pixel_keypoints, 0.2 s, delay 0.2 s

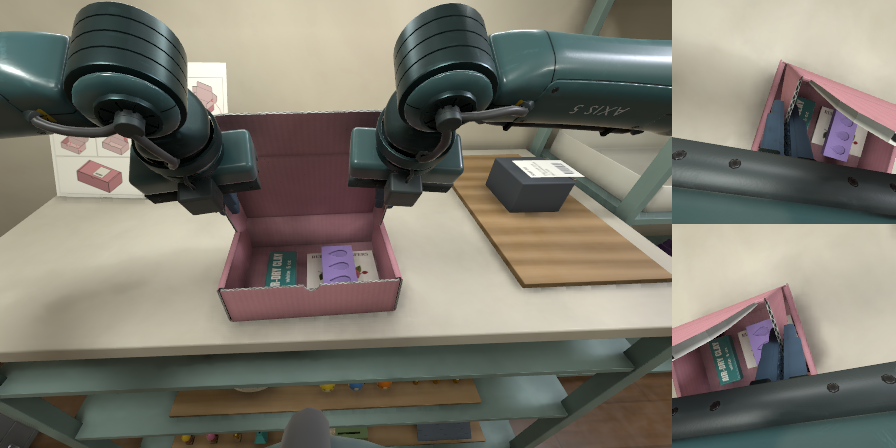R 68 -35 392, -2 33 94, 100 6 0, 3. L -145 -26 380, -6 34 94, 98 -15 12, 3. Base. Camera 1236, 0 -78 -62

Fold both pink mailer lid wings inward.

R574478491533493508563496511 L357491485405503506384509507 B500500500
